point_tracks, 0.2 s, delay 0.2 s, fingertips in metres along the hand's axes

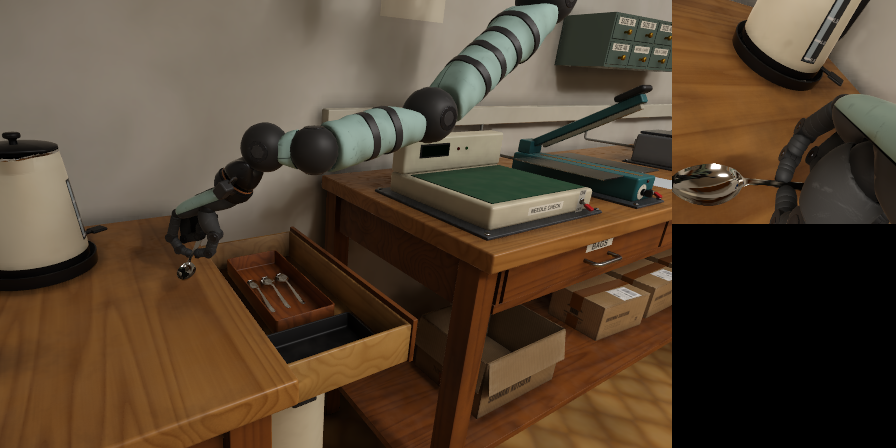R -246 59 736, -12 96 27, -94 -20 29, 0, tips 15 39 108, 21 54 109, 5 45 63, -12 42 56, -28 40 51. Base. Camera 1161, 4 -94 -35
0: (195.2, 189.3, 0.704)
1: (197.7, 258.3, 0.733)
2: (188.0, 255.7, 0.739)
3 thumb: (0.015, 0.039, 0.108)
4 index: (0.021, 0.054, 0.109)
5 middle: (0.005, 0.045, 0.063)
6 ring: (-0.012, 0.042, 0.056)
7 little: (-0.028, 0.040, 0.051)
base: (0.000, 0.000, 0.000)

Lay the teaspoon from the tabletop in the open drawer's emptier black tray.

0: (197.1, 188.2, 0.703)
1: (199.9, 257.4, 0.732)
2: (189.9, 255.0, 0.737)
3 thumb: (0.017, 0.046, 0.105)
4 index: (0.021, 0.048, 0.105)
5 middle: (0.005, 0.044, 0.063)
6 ring: (-0.011, 0.041, 0.057)
7 little: (-0.027, 0.040, 0.051)
